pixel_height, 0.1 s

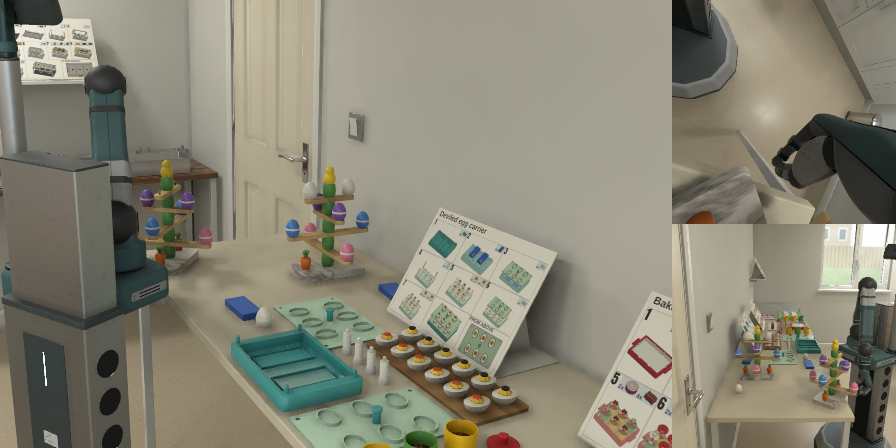R -592 721 2083, 49 74 46, -82 57 -6, 0, tips 11 45 122, 20 51 126, 6 44 68. Base. Camera 745, 1 27 96, 100 -3 0

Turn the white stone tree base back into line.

R127262024500501500500t503501501i500499499m500500500
